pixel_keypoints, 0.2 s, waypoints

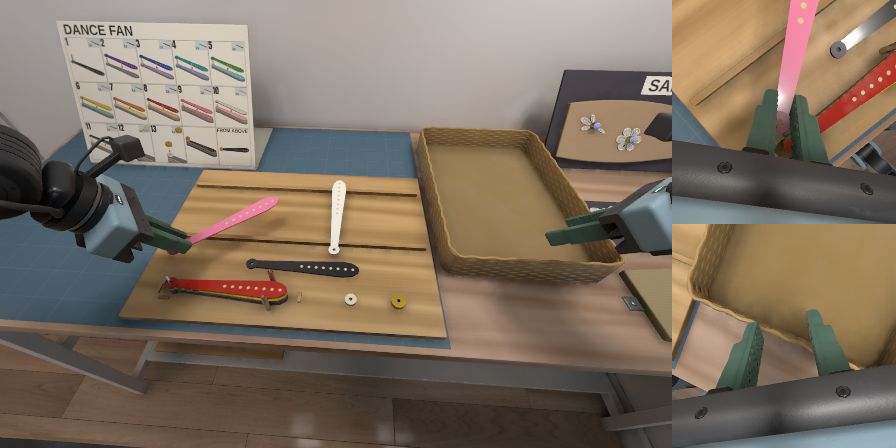R 330 9 402, -27 23 94, 86 -39 34, 39. L -244 26 439, 37 36 85, 61 60 -52, 13. Base. Camera 432, 0 -65 -76

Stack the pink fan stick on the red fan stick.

L253480498342542487340523486
